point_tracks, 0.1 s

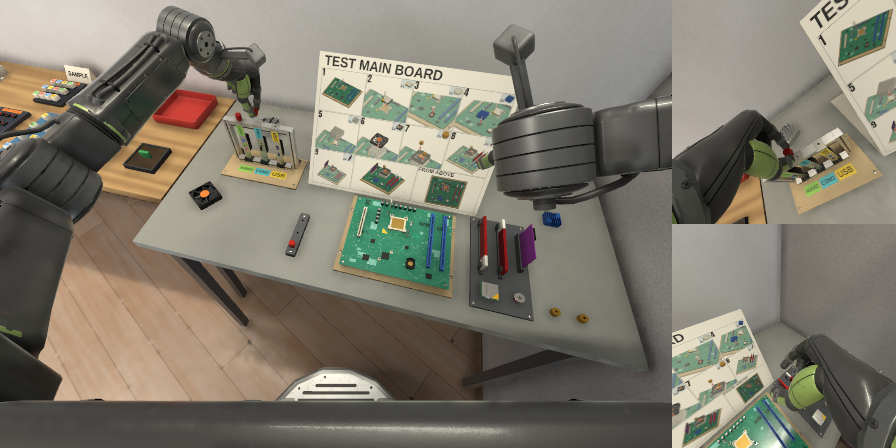R 245 -96 441, -9 -1 100, 97 -23 9, 19, tips 15 23 125, 15 70 125, 6 44 74, -10 40 66, -21 39 60. L -188 -262 675, 0 56 83, -26 80 -54, 1, tips 15 -36 124, 16 -60 125, 7 -45 62, -10 -42 56, -22 -42 51. Base. Head 0 56. Camera 587, 0 -56 -83
0: (570.7, 135.3, 0.322)
1: (487.7, 161.3, 0.440)
2: (511.7, 155.9, 0.443)
3: (0.015, 0.023, 0.125)
4: (0.015, 0.070, 0.125)
5: (0.006, 0.044, 0.074)
6: (-0.010, 0.040, 0.066)
7: (-0.021, 0.039, 0.060)
10: (238.0, 53.4, 0.576)
11: (250.5, 110.7, 0.669)
12: (254.4, 105.1, 0.681)
13: (0.015, -0.036, 0.124)
14: (0.016, -0.060, 0.125)
15: (0.007, -0.045, 0.062)
16: (-0.010, -0.042, 0.056)
17: (-0.022, -0.042, 0.051)
base: (0.000, 0.000, 0.000)
head: (0.000, 0.979)

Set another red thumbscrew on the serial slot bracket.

0: (570.9, 135.3, 0.322)
1: (487.8, 161.2, 0.440)
2: (511.8, 155.8, 0.443)
4: (0.014, 0.070, 0.125)
5: (0.006, 0.044, 0.073)
7: (-0.021, 0.039, 0.059)
10: (239.1, 55.5, 0.578)
11: (251.1, 112.1, 0.672)
12: (254.6, 106.9, 0.683)
13: (0.016, -0.047, 0.120)
14: (0.018, -0.049, 0.121)
